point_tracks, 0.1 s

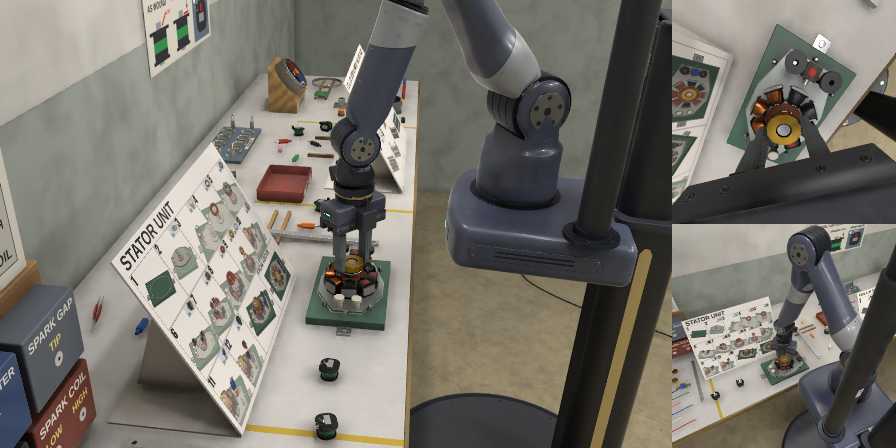R 29 64 1206, -1 89 45, 79 -27 55, 43. Base. Camera 1483, 2 -89 -46
0: (352.7, 197.8, 1.152)
1: (337.2, 264.1, 1.189)
2: (364.5, 253.4, 1.224)
base: (0.000, 0.000, 0.000)

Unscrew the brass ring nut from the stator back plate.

0: (353.2, 197.4, 1.152)
1: (345.2, 265.8, 1.183)
2: (356.8, 251.2, 1.230)
